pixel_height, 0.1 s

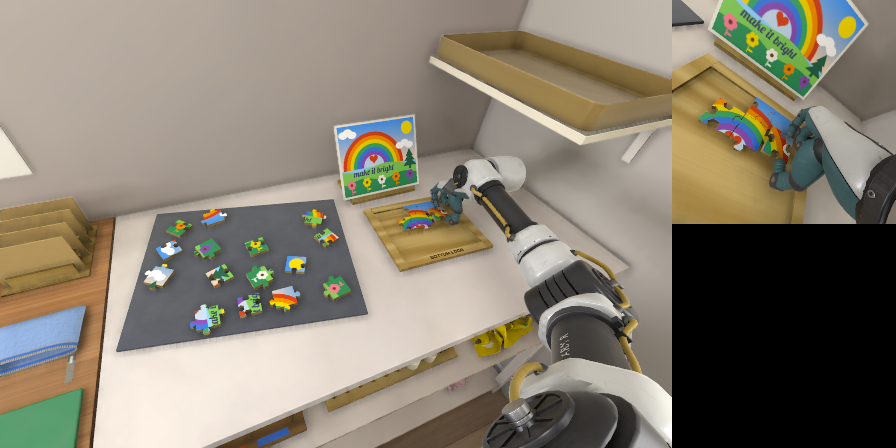R 310 560 655, -1 100 0, -31 0 95, 24, tips 17 20 107, 17 73 108, 6 45 63, -10 42 56, -22 42 51. Base. Head -35 38. Camera 579, 3 68 73, 100 -5 0

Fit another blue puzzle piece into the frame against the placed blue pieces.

R440214019501500499485t501512497i502487496m500499501r499500501l501499501 B500500500
